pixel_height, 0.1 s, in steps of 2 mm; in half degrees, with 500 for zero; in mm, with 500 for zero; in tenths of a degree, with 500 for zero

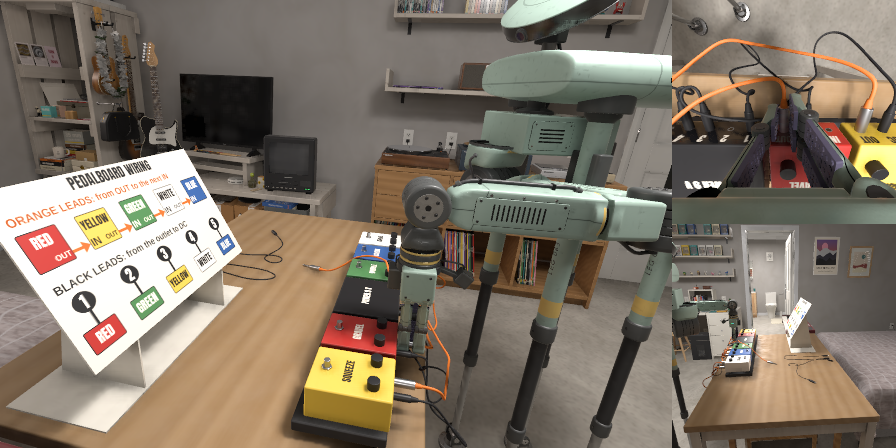R 149 394 544, 2 100 0, -19 0 -98, 12. Base. Camera 1216, 2 33 94, 100 -5 0

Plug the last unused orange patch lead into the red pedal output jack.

R406337411500500502488 B500500500
